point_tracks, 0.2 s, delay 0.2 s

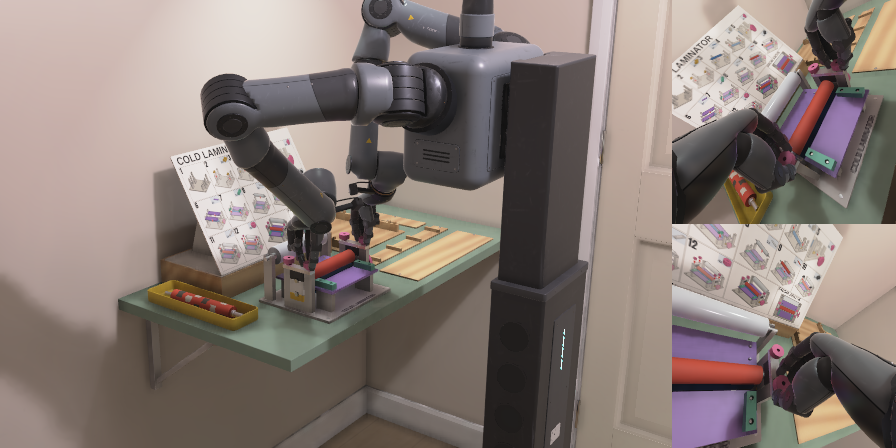R 66 31 2099, 0 95 31, -37 -29 88, 16, tips 16 30 123, 25 64 124, 6 63 124, -13 40 65. L -58 83 1940, 0 95 30, 37 28 -89, 15, tips 17 -31 122, 25 -63 124, 6 -63 123, -13 -40 64. Base. Camera 799, 0 -95 -31
0: (363.2, 187.7, 2.063)
1: (365.6, 238.4, 2.083)
2: (359.6, 233.9, 2.115)
3: (0.016, 0.030, 0.123)
4: (0.025, 0.064, 0.124)
5: (0.006, 0.063, 0.124)
6: (-0.013, 0.040, 0.065)
10: (307.8, 208.6, 1.904)
11: (311.3, 263.2, 1.924)
12: (305.8, 258.1, 1.956)
13: (0.017, -0.031, 0.122)
14: (0.025, -0.063, 0.124)
15: (0.006, -0.063, 0.123)
16: (-0.013, -0.040, 0.064)
base: (0.000, 0.000, 0.000)

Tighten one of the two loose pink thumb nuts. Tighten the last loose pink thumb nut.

0: (362.5, 187.7, 2.064)
1: (360.2, 237.2, 2.093)
2: (363.3, 234.7, 2.111)
3: (0.023, 0.072, 0.101)
4: (0.023, 0.041, 0.114)
5: (0.006, 0.042, 0.113)
6: (-0.013, 0.040, 0.061)
10: (307.0, 208.5, 1.905)
11: (305.5, 262.0, 1.933)
12: (309.5, 259.1, 1.950)
13: (0.023, -0.072, 0.099)
14: (0.023, -0.041, 0.115)
15: (0.006, -0.044, 0.113)
16: (-0.013, -0.040, 0.059)
